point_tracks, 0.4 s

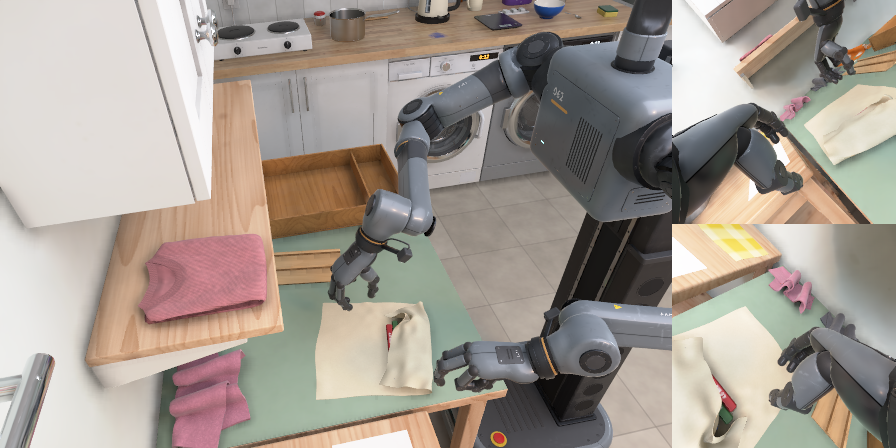R 50 160 1019, 23 71 66, -93 36 -6, 38, tips 17 20 123, 26 74 125, 6 74 125, -13 41 66. L 222 277 834, -37 69 62, 93 32 19, 60, tips 17 -8 123, 27 -84 125, 6 -84 125, -13 -41 67. Base. Camera 1699, -5 -77 -64
0: (346.0, 260.0, 0.940)
1: (370.3, 291.7, 1.021)
2: (345.6, 301.5, 1.018)
3: (0.017, 0.020, 0.123)
4: (0.026, 0.074, 0.125)
5: (0.006, 0.074, 0.125)
6: (-0.013, 0.041, 0.066)
10: (499.5, 342.8, 0.760)
11: (479.4, 384.6, 0.842)
12: (440.1, 372.9, 0.827)
13: (0.017, -0.008, 0.123)
14: (0.027, -0.084, 0.125)
15: (0.006, -0.084, 0.125)
16: (-0.013, -0.041, 0.067)
base: (0.000, 0.000, 0.000)

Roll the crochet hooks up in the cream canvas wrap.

0: (362.5, 262.4, 0.940)
1: (387.9, 293.7, 1.018)
2: (362.3, 303.2, 1.019)
3: (0.017, 0.019, 0.123)
4: (0.026, 0.075, 0.125)
5: (0.006, 0.075, 0.125)
6: (-0.013, 0.041, 0.067)
10: (499.5, 342.7, 0.760)
11: (479.3, 384.5, 0.842)
12: (440.1, 372.8, 0.827)
15: (0.006, -0.085, 0.125)
